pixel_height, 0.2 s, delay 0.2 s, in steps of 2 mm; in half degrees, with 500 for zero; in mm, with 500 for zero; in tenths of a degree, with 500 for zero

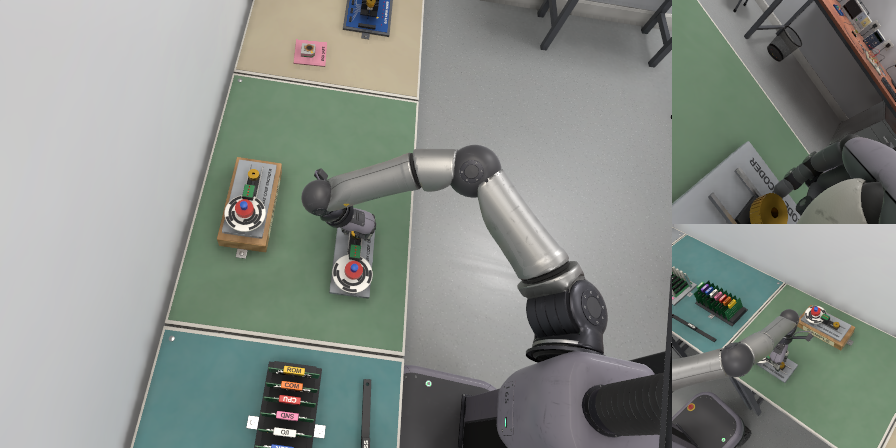R 136 1005 452, -1 100 0, 100 1 -3, 20, tips 12 17 104, 12 62 105, 5 37 62, -8 34 55. Base. Camera 1894, 8 90 42, 100 -9 0

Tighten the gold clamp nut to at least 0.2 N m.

R355230444500378499499t500500500i500500500m500500500r500500500 B500500500
